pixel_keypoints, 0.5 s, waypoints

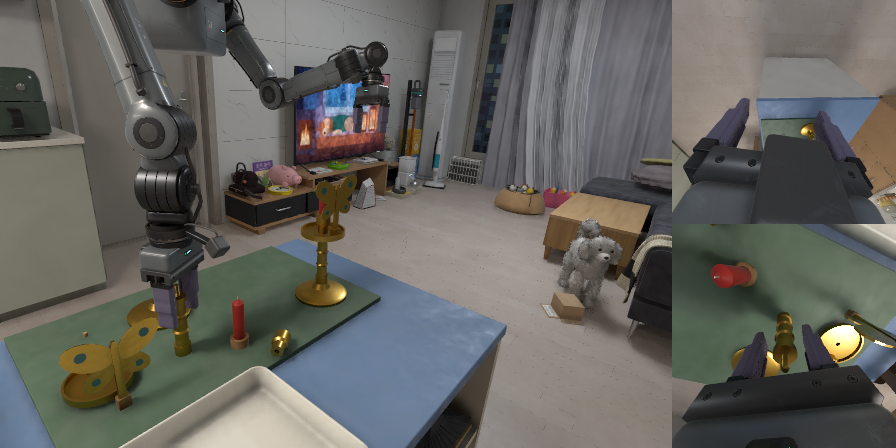R -258 142 630, -5 94 34, -20 32 -92, 50. L 101 -290 1166, -6 98 18, 65 17 -74, 94. Base. Camera 456, 5 -94 -34

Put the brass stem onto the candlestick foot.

R337527500348621472338634530 L535296500 B500500500
